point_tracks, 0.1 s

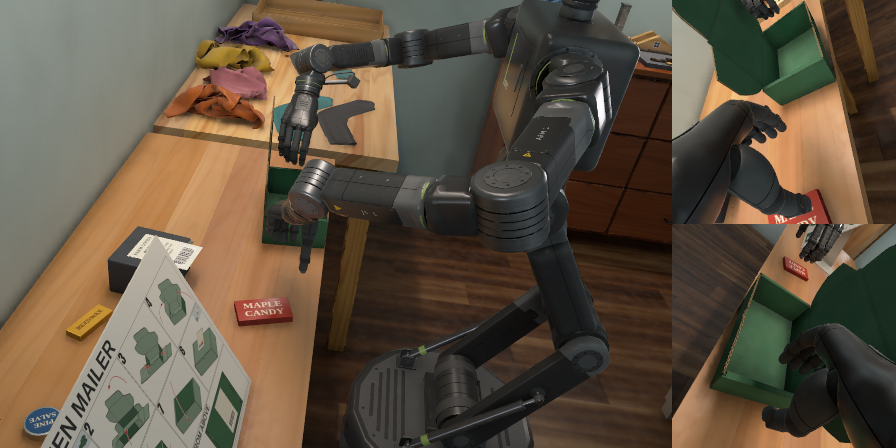R -79 -165 1498, -14 85 50, -15 48 -86, 53, tips 15 13 124, 21 81 125, 4 81 125, -12 82 122, -28 84 110. L -73 48 1173, -13 83 54, 30 55 -78, 80, tips 15 1 124, 21 -94 125, 4 -94 126, -13 -94 121, -27 -94 107. Base. Camera 1580, 13 -84 -53
0: (307.3, 105.5, 1.438)
1: (304.4, 147.6, 1.530)
2: (298.4, 159.6, 1.466)
3: (0.015, 0.013, 0.124)
4: (0.021, 0.081, 0.125)
5: (0.004, 0.081, 0.125)
6: (-0.012, 0.082, 0.122)
7: (-0.028, 0.084, 0.110)
10: (302.4, 193.7, 1.108)
11: (302.8, 265.4, 1.134)
12: (289.1, 233.8, 1.212)
13: (0.015, 0.001, 0.124)
14: (0.021, -0.094, 0.125)
15: (0.004, -0.094, 0.126)
16: (-0.013, -0.094, 0.121)
17: (-0.027, -0.094, 0.107)
base: (0.000, 0.000, 0.000)

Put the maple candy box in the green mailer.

0: (307.3, 105.5, 1.438)
1: (304.3, 147.6, 1.530)
2: (298.4, 159.6, 1.467)
5: (0.004, 0.082, 0.125)
10: (283.4, 210.6, 1.082)
11: (283.1, 283.8, 1.106)
12: (272.2, 250.5, 1.185)
16: (-0.013, -0.095, 0.121)
17: (-0.027, -0.096, 0.107)
